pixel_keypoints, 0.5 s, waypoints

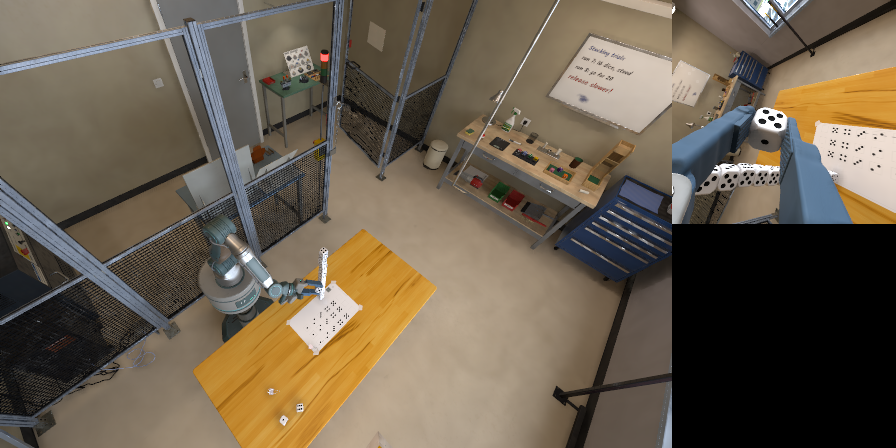R -100 358 1492, 83 18 53, -43 82 38, 37. Base. Camera 1926, 8 -61 -79

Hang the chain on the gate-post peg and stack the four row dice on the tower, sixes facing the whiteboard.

R463581452485572459484584446
